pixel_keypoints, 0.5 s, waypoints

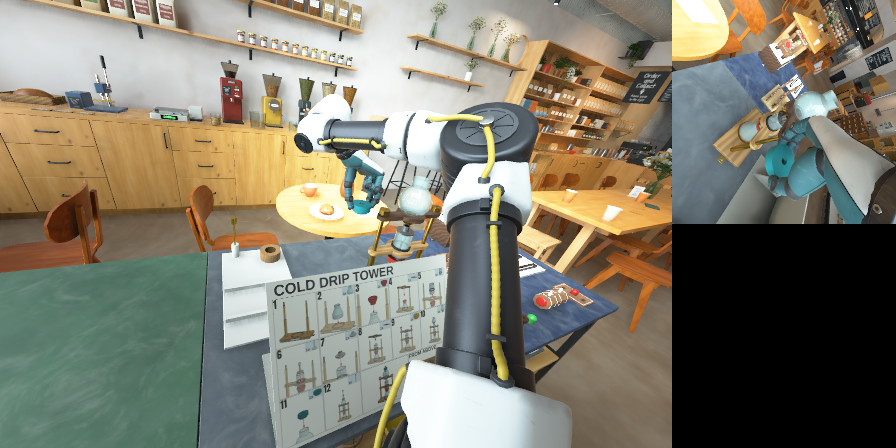R 65 -54 626, -2 96 27, 85 -13 51, 44, tips 15 16 124, 23 75 126, 6 76 125, -10 43 56, -22 42 51. Base. Head -57 23. Camera 1324, 14 -87 -47

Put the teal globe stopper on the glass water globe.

R581328472572405480583404478t501518497i499491499m500490498r500500500l501499501 B500500500 E500500
